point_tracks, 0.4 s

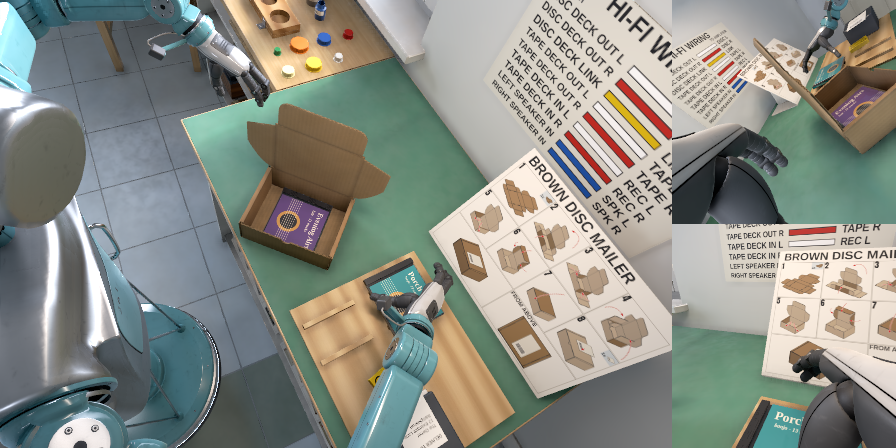R 143 118 871, -34 -25 91, 90 -35 24, 96, tips 14 -27 114, 21 123 113, 4 122 115. L -209 -282 920, 2 48 88, -96 -24 16, 80, tips 15 1 125, 21 -94 126, 4 -94 126. Base. Camera 1660, 14 -43 -89
0: (436.3, 305.0, 0.762)
1: (379.4, 291.0, 0.857)
2: (427.8, 269.3, 0.884)
3: (0.014, -0.027, 0.114)
4: (0.021, 0.123, 0.113)
5: (0.004, 0.122, 0.115)
10: (225.9, 47.8, 0.815)
11: (218.8, 90.0, 0.928)
12: (260.9, 98.7, 0.913)
13: (0.015, 0.001, 0.125)
14: (0.021, -0.094, 0.126)
15: (0.004, -0.094, 0.126)
base: (0.000, 0.000, 0.000)

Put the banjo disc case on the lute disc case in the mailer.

0: (426.9, 311.8, 0.806)
1: (373.8, 297.7, 0.901)
2: (420.2, 276.9, 0.929)
3: (0.015, -0.029, 0.113)
10: (226.0, 47.8, 0.816)
11: (218.9, 90.0, 0.928)
12: (260.9, 98.7, 0.913)
